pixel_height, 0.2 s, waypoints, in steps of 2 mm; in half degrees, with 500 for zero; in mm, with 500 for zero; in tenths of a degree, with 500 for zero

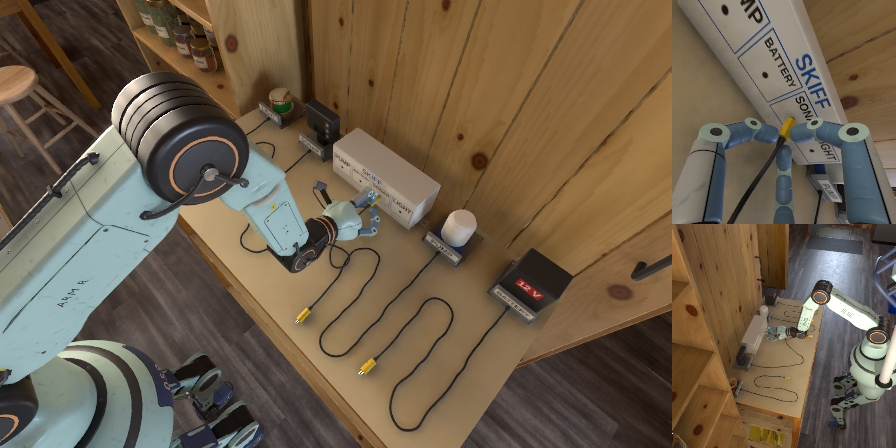R 93 671 475, 68 34 66, 72 -48 -50, 16, tips 0 -15 132, 14 8 133, -14 8 132. Base. Camera 1553, 1 85 53, 100 -1 0

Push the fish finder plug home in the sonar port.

R370203441500500500492t500504500i495498500m504498500
